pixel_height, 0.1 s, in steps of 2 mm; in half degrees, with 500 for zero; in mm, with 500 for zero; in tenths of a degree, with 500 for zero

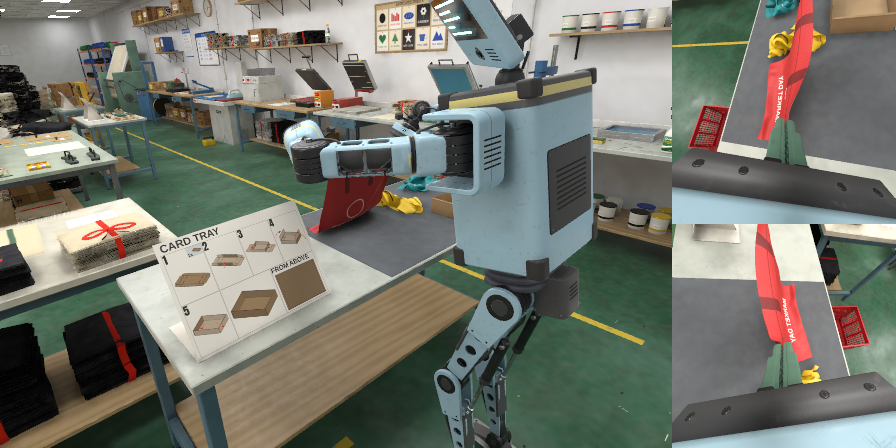R 199 401 1608, -60 77 -22, -65 -32 69, 2. L -38 402 1405, 31 76 57, 58 32 -75, 2. Base. Camera 1474, -2 40 92, 100 5 0

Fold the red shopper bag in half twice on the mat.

R396164519503497497499 L338182519498503504498 B500500500
